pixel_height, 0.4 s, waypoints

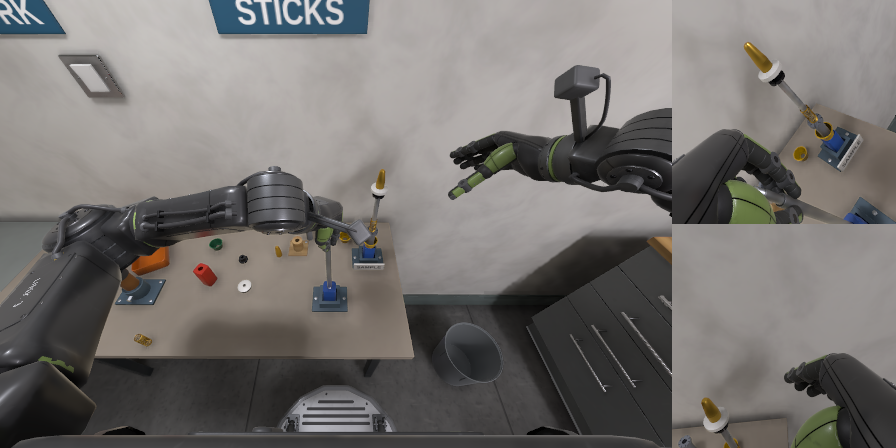R 220 270 360, -63 74 23, 34 0 94, 96, tips 15 -12 123, 21 106 124, 4 106 125, -13 107 122, -28 104 102. L -17 399 299, 0 100 -1, -40 -1 -92, 5, tips 16 -36 124, 23 -55 125, 6 -57 125, -10 -40 64, -21 -39 58. Base. Head 0 49. Camera 674, 0 75 66, 100 0 0

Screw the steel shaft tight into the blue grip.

R456172404 L326240277501593499495t500493498i499504499m500504499r500500495l501499497 B500500500 E500500
